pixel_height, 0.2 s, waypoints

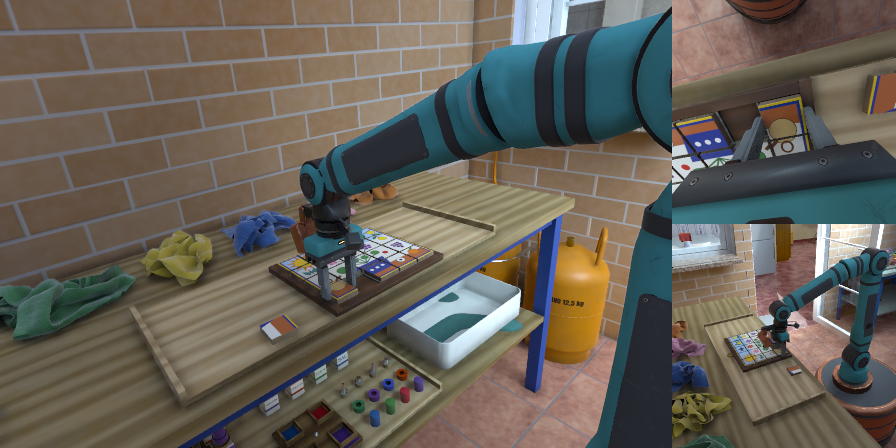R -31 413 695, 0 100 0, -78 0 -62, 53. Camera 457, -3 37 93, 100 9 0

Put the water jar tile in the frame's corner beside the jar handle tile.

R338287044500500500515
